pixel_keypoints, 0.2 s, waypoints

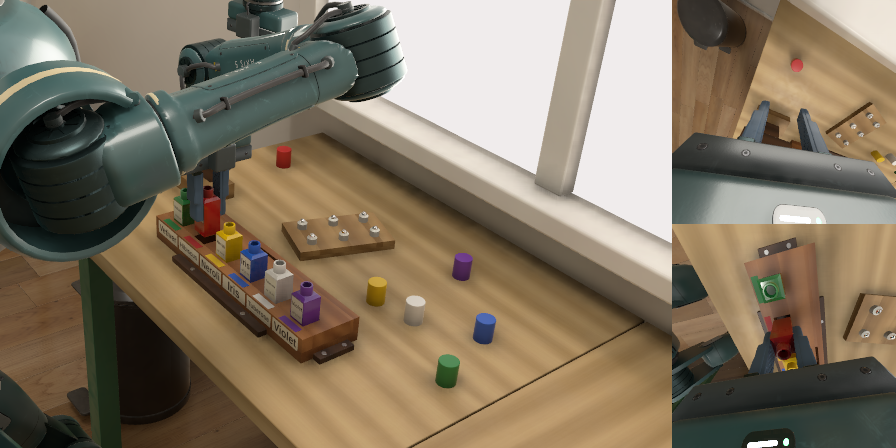R -178 -22 1273, -7 87 49, 78 -25 57, 25. L -124 -237 1496, -7 87 49, 78 36 -51, 40. Base. Camera 699, 7 -87 -49

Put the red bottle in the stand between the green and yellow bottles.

R372359502367480507379475496 L426175500 B500500500
